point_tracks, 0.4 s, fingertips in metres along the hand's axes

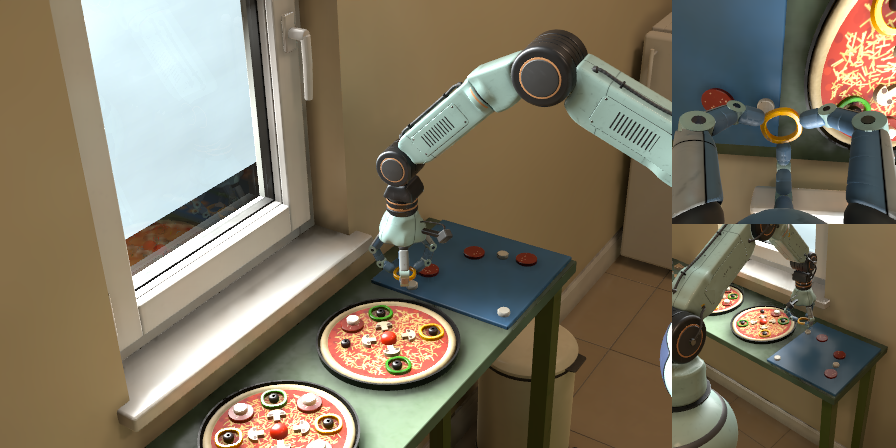R 133 101 1909, 5 86 51, -87 29 -39, 41, tips 0 -32 133, 24 13 132, -24 13 132. Base. Camera 1097, -5 -87 -50
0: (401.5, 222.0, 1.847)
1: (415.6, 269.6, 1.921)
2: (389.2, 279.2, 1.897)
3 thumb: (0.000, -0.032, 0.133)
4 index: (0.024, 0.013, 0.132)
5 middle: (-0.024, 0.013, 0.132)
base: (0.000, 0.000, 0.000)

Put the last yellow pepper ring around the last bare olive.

0: (372.7, 248.0, 1.770)
1: (383.9, 297.1, 1.843)
2: (365.2, 306.7, 1.819)
3 thumb: (0.000, -0.029, 0.132)
4 index: (0.019, 0.011, 0.130)
5 middle: (-0.020, 0.011, 0.131)
